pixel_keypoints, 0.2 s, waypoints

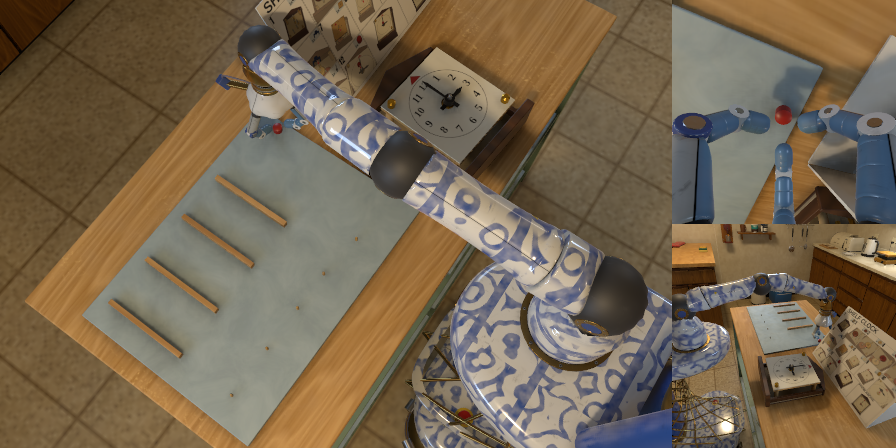R -116 -200 1332, 3 34 94, 71 -67 22, 30, tips 0 -23 133, 20 11 133, -20 11 133. Base. Camera 1213, -3 -36 -93

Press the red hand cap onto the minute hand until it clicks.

R435305511431366510451340511t500500500i500500500m500500500 B500500500
